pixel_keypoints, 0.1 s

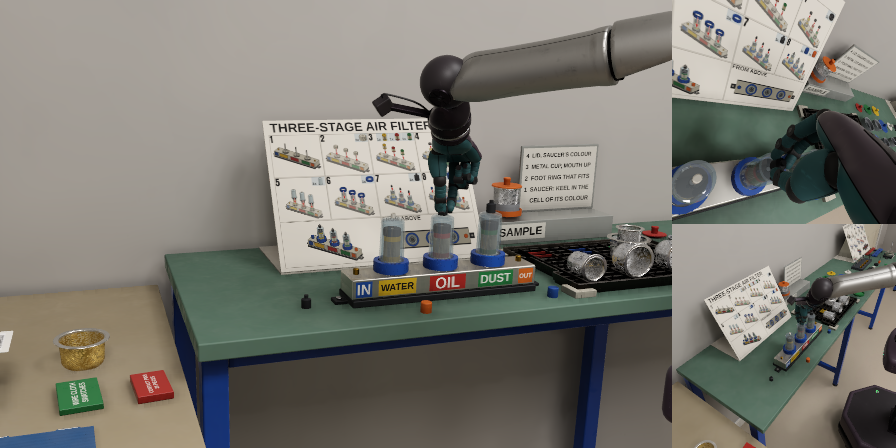R 178 -31 1240, -1 97 23, 30 -22 93, 6, tips 16 36 124, 25 58 125, 5 57 125, -10 44 56, -22 42 51. Base. Camera 409, 2 -97 -23

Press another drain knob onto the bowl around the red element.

R609360500604471499607466502t500497500i500503500m500504500r500500500l501499501 B500500500
